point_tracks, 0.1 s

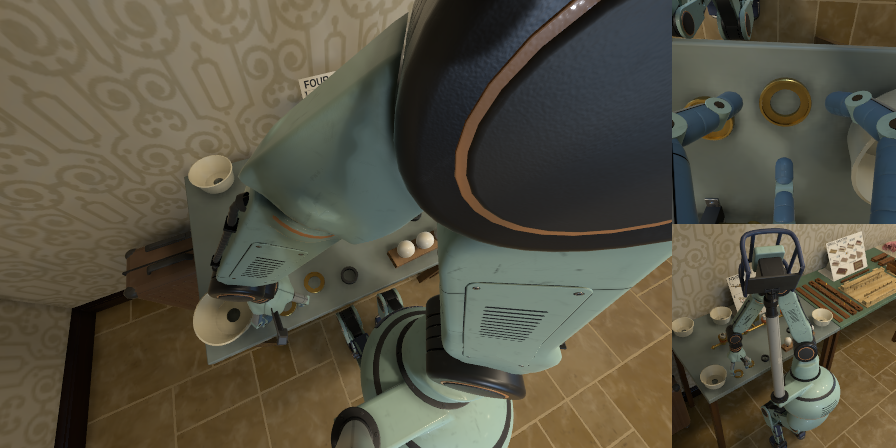R -132 187 544, 2 47 88, -100 -7 6, 77, tips 0 -47 147, 40 23 147, -40 24 147. Base. Head -22 62. Camera 625, 0 -47 -88
0: (266.4, 289.5, 0.438)
1: (300.3, 301.7, 0.541)
2: (261.0, 298.0, 0.547)
3: (0.000, -0.047, 0.147)
4: (0.040, 0.023, 0.147)
5: (-0.040, 0.024, 0.147)
base: (0.000, 0.000, 0.000)
head: (-0.385, 1.080)

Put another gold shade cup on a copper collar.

0: (266.4, 289.4, 0.439)
1: (300.1, 302.1, 0.542)
2: (260.8, 298.3, 0.547)
5: (-0.040, 0.024, 0.146)
